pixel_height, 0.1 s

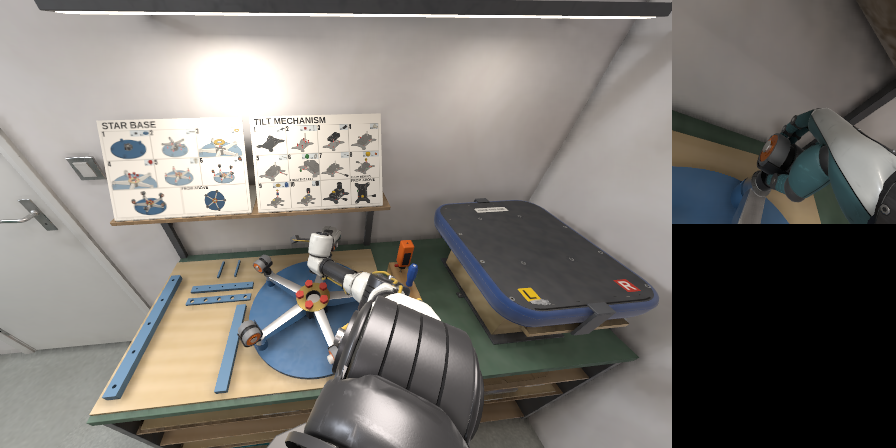R -32 678 734, 7 95 32, 18 -32 93, 46, tips 15 16 124, 23 77 125, 6 77 125, -10 43 56, -22 42 51. Base. Head -65 38. Camera 813, 0 61 79, 100 0 0

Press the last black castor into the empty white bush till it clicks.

R327243135498500501492t500499500i500501500m500501500r500500499l501499501 B500500500
